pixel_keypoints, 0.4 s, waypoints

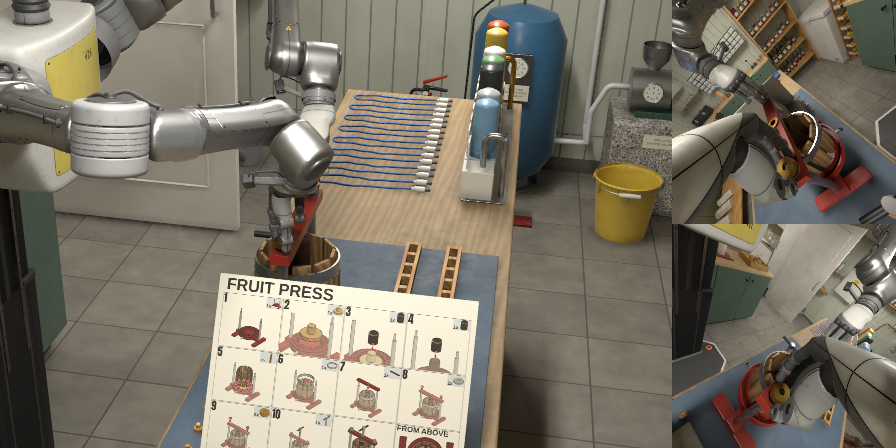R -91 26 1776, -2 89 45, -18 -45 88, 31, tips 15 27 134, 26 74 136, 6 74 135, -11 43 71. L -46 -79 1994, 11 89 45, 19 -46 87, 30, tips 15 -27 134, 26 -75 135, 7 -74 135, -11 -44 71. Base. Camera 1110, 2 -89 -45

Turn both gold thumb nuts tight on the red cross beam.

R447427500453530503440514497t501500500i500500500m500500500r500500499 L467351499473431498476444500t501500500m500500500r500500500
